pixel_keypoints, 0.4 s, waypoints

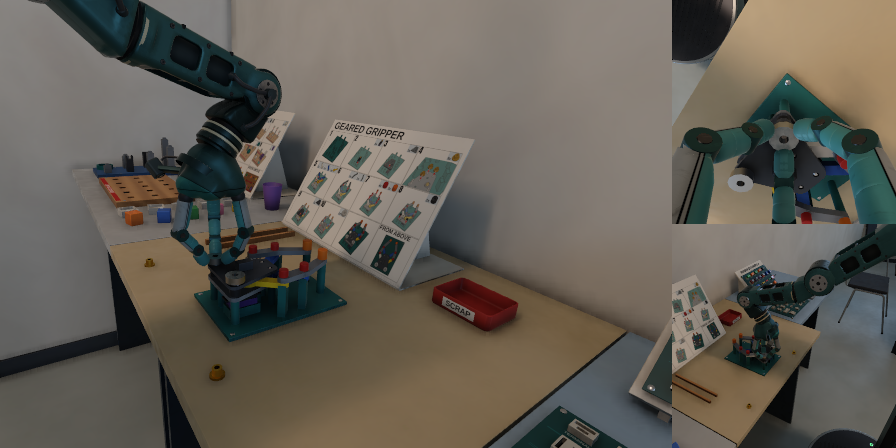R -181 43 586, -6 95 32, 69 -20 70, 20, tips 0 -19 152, 16 9 152, -16 9 151. Base. Camera 318, 7 -95 -31

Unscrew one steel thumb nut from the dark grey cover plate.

R375424499377546503380537495t500515493i481488489m517490490 B500500500
